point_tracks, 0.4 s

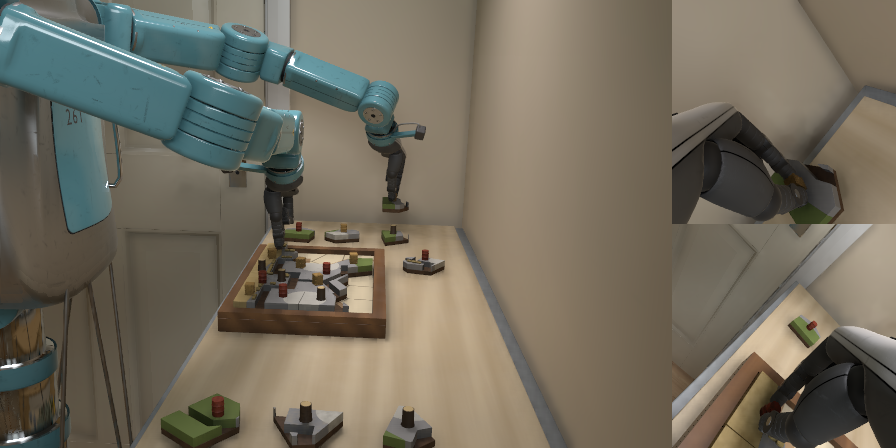R -96 25 1179, -1 97 23, 5 -23 97, 2, tips 16 34 125, 16 57 126, 7 43 69. L 122 -65 1453, -2 97 25, -28 23 -93, 0, tips 15 -37 125, 16 -60 126, 6 -44 70. Base. Camera 377, 2 -97 -24
0: (278.3, 168.8, 1.151)
1: (278.3, 239.3, 1.168)
2: (280.0, 236.1, 1.190)
3: (0.016, 0.034, 0.125)
4: (0.016, 0.057, 0.126)
5: (0.007, 0.043, 0.069)
10: (394.5, 135.9, 1.423)
11: (391.2, 193.2, 1.444)
12: (393.1, 191.4, 1.463)
13: (0.015, -0.037, 0.125)
14: (0.016, -0.060, 0.126)
15: (0.006, -0.044, 0.070)
base: (0.000, 0.000, 0.000)

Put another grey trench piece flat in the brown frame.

0: (278.2, 169.1, 1.151)
1: (278.1, 239.4, 1.169)
2: (279.6, 236.5, 1.189)
3: (0.017, 0.037, 0.124)
4: (0.017, 0.053, 0.125)
5: (0.007, 0.043, 0.070)
10: (394.7, 132.9, 1.422)
11: (391.4, 190.3, 1.442)
12: (393.3, 188.6, 1.461)
13: (0.015, -0.041, 0.124)
14: (0.016, -0.056, 0.125)
